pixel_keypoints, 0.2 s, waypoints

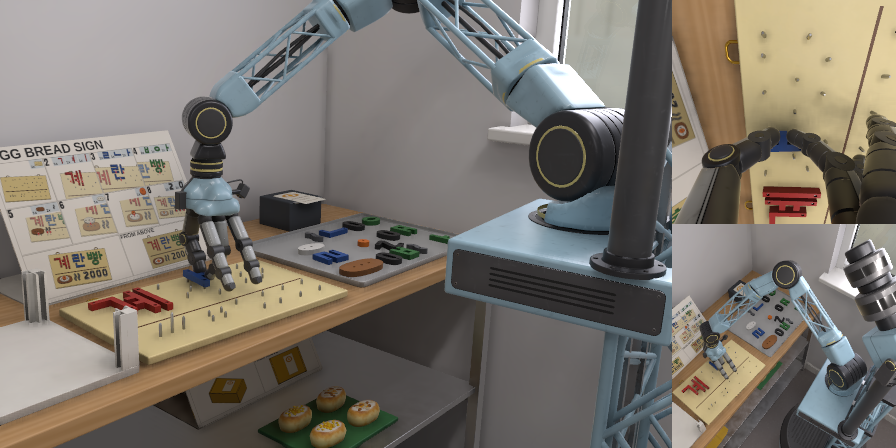R -247 81 1415, -5 97 24, 72 20 -66, 7, tips 0 -17 176, 30 111 168, 0 14 179, -30 109 169. Camera 490, 3 -97 -25

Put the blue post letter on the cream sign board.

R370474501366565499373569503t500505498i500500500m500492497r500505496
